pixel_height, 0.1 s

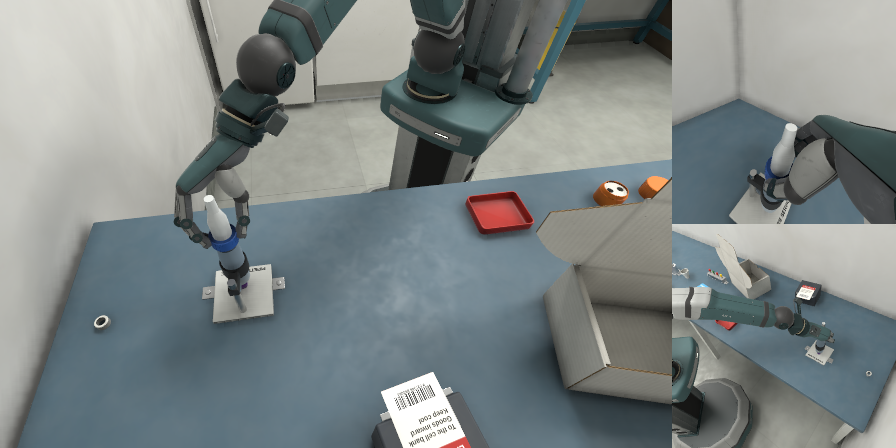R -162 415 315, 16 87 -46, -96 2 -29, 33, tips 15 22 124, 21 69 125, 4 70 124. Base. Camera 576, 0 78 63, 100 0 0

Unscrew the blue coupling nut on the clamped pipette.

R221234161533459517484t502530490i499484495m500492497 B500500500
